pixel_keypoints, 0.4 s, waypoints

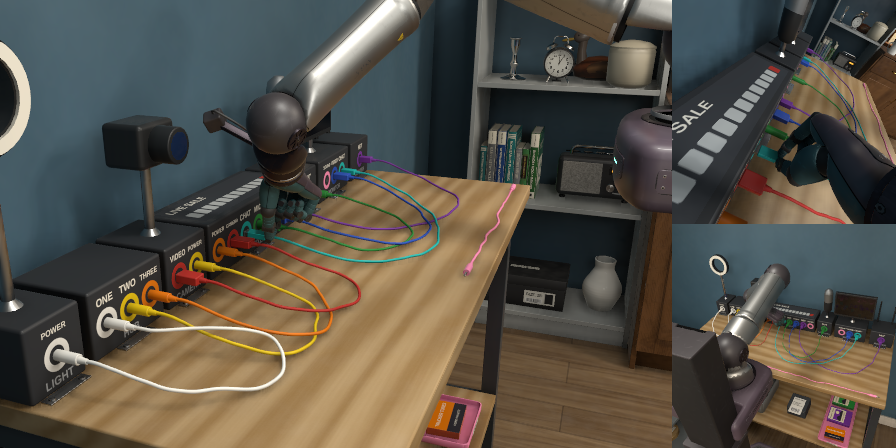R -99 12 1064, -26 87 42, 37 -31 87, 0, tips 13 40 123, 16 54 126, 7 44 65, -10 41 57, -21 40 52. Base. Camera 1196, 0 -95 -32

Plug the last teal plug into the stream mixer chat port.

R444400503423511501428504501t505525488i506471484m500500499r499501499l500501499 B500500500
